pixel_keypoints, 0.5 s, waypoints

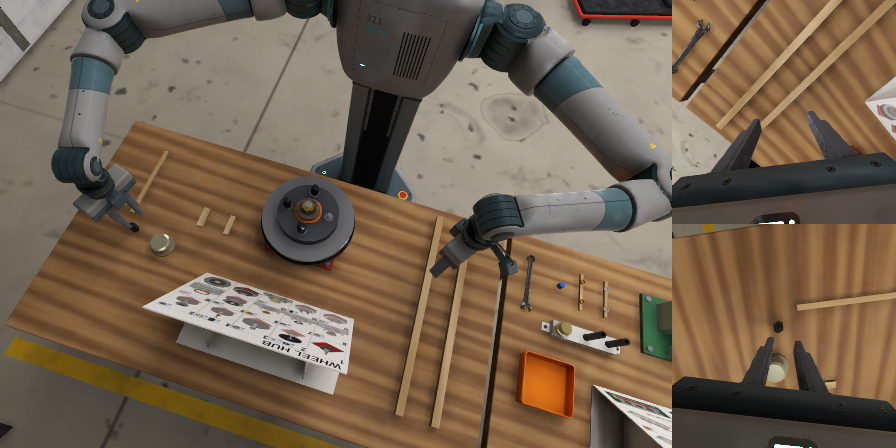R -543 -18 1021, -6 39 92, 53 -77 36, 34. L 272 90 923, -6 39 92, -80 53 -28, 80. Base. Camera 1044, 6 -39 -92

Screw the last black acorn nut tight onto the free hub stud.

R267461506283504504294478506 L630528500596571500626537500 B500500500
